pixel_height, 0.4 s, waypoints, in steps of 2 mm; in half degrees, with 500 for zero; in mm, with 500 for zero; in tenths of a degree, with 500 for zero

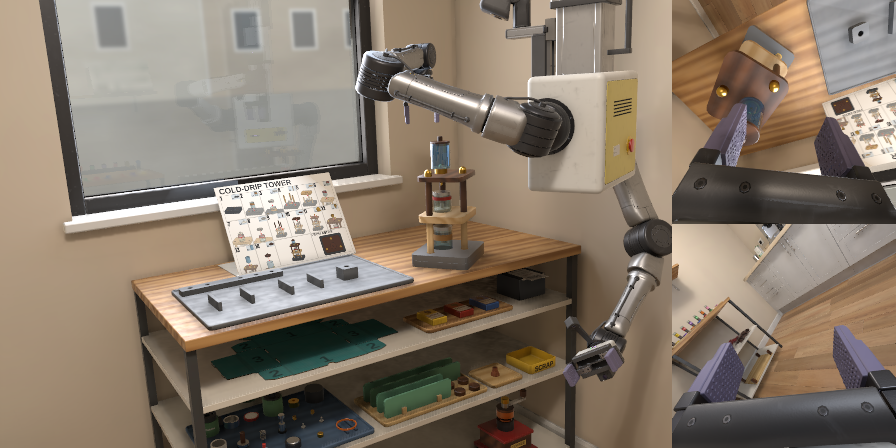R 540 662 1353, -56 -5 -82, -72 52 46, 94. L 242 97 1851, 0 100 0, -100 0 7, 72. Base. Camera 1344, -1 21 98, 100 6 0

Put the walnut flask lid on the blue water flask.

R589369341500500501500 L417116627501500499522 B500500500
